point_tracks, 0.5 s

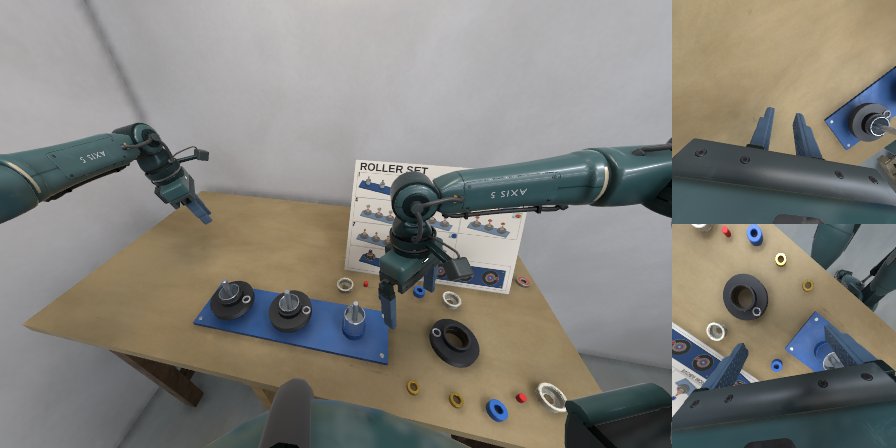R 140 144 417, 14 88 45, -78 38 -50, 108. L -345 -23 592, 24 68 69, 47 54 -70, 28. Base. Camera 492, 0 -79 -61
0: (411.0, 246.8, 0.363)
1: (429.5, 282.8, 0.449)
2: (387.5, 321.1, 0.385)
10: (170.3, 177.0, 0.509)
11: (205.1, 219.0, 0.576)
12: (203.9, 209.8, 0.609)
base: (0.000, 0.000, 0.000)

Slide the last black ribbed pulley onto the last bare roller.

0: (467.3, 271.6, 0.377)
1: (473.4, 300.9, 0.466)
2: (440.0, 340.7, 0.402)
10: (170.3, 177.1, 0.509)
11: (205.1, 219.1, 0.576)
12: (203.9, 209.8, 0.609)
